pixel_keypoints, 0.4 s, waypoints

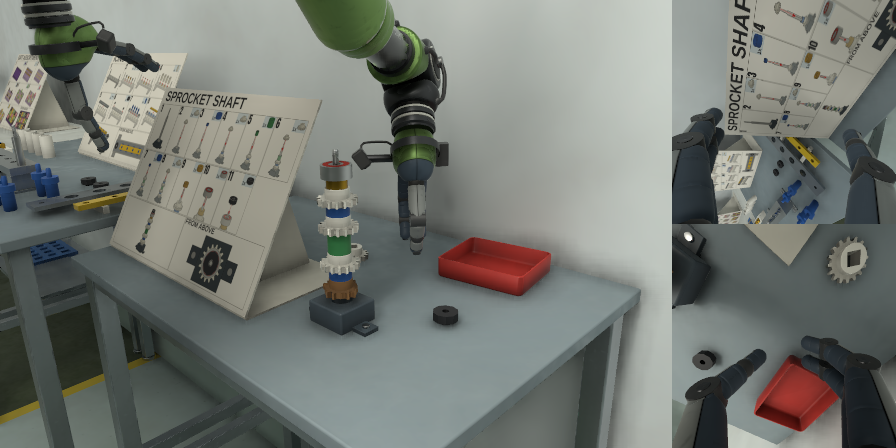R 112 16 827, 5 94 33, 5 -34 94, 38, tips 0 -28 146, 12 27 147, -12 27 146. L -318 -184 867, 37 48 79, -32 87 -37, 126, tips 0 75 145, 12 -74 147, -12 -74 147. Base. Camera 350, -4 -95 -32

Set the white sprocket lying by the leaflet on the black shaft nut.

R564386537557514544575497525t500500500i500500500m500501500 L229230500 B500500500
